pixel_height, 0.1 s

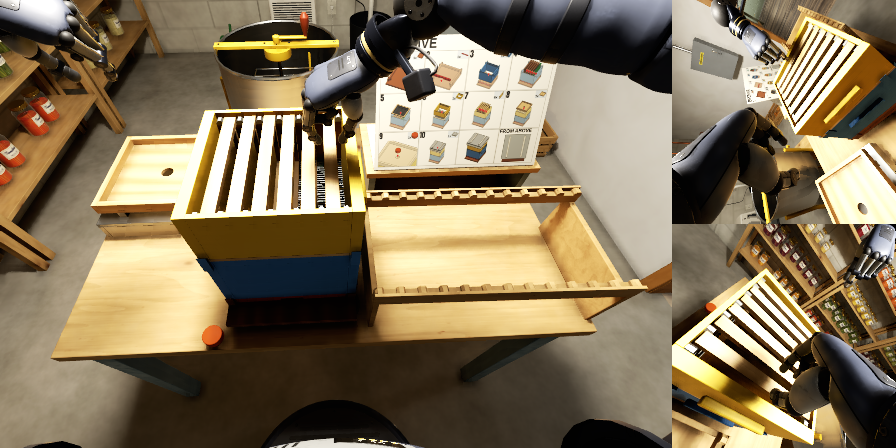R -9 329 412, -3 99 16, -100 -2 -6, 14, tips 14 27 125, 15 67 126, 6 44 74, -10 40 66, -21 39 60. L -353 240 442, -2 90 43, -100 0 -5, 22, tips 15 -21 124, 15 -73 126, 6 -44 74, -10 -40 66, -22 -39 59. Base. Camera 702, 0 81 59, 100 0 0

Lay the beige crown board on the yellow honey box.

R329136373500500500499t500500499i500500500m500500499r500499499l500500499 L089073462t500500500i500500500m500500500r500500500l500500500 B500500481
